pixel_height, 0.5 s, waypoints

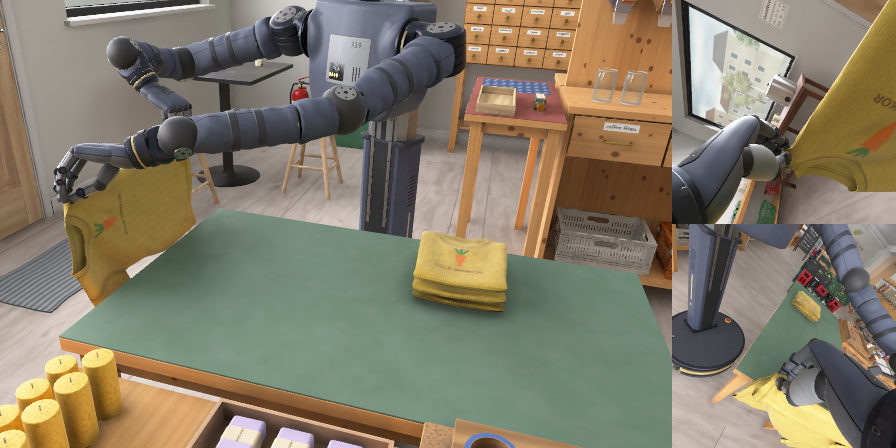R -360 388 1275, 4 100 -1, 96 -4 -29, 0, tips 17 46 121, 18 60 126, 4 54 125, -13 50 122, -27 52 110. L -453 390 901, -53 77 -36, 85 46 -26, 0, tips 17 -48 121, 22 -61 127, 4 -50 123, -13 -50 122, -28 -52 110. Base. Camera 583, 1 43 91, 100 -3 0

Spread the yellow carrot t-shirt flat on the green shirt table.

R205144188501500504500t503526485i502475490m500492496r500500500l499501500 L100206186504502494500t503476486i497524490m501506497r500499500l500499500 B500500500
